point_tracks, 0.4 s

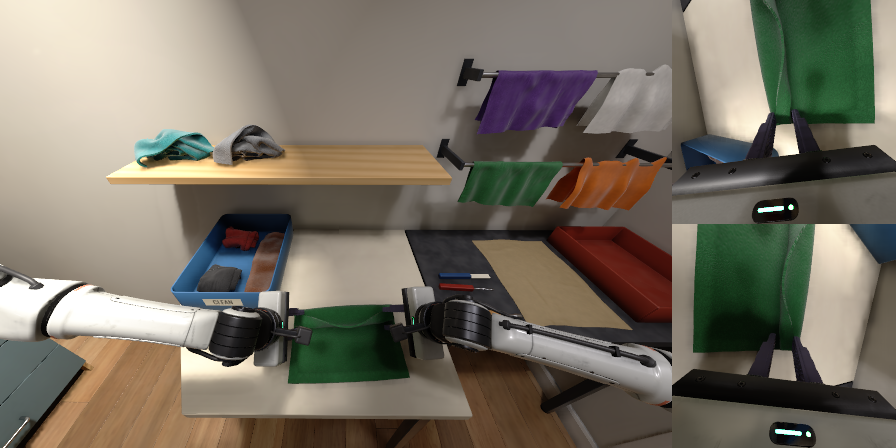R 138 244 579, -24 35 91, -3 -94 35, 31. L -96 249 572, 20 34 92, 3 94 -35, 31. Base. Head 0 38. Camera 576, 0 -79 -61
0: (414.5, 319.3, 0.470)
1: (389.5, 328.2, 0.570)
2: (387.3, 306.8, 0.588)
10: (276.6, 324.2, 0.461)
11: (297.1, 331.5, 0.563)
12: (297.6, 309.8, 0.581)
base: (0.000, 0.000, 0.000)
head: (-0.002, 0.659)

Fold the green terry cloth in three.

0: (415.1, 319.8, 0.469)
1: (390.0, 328.6, 0.569)
2: (387.7, 307.2, 0.587)
10: (276.5, 324.5, 0.460)
11: (297.0, 331.8, 0.561)
12: (297.5, 310.0, 0.579)
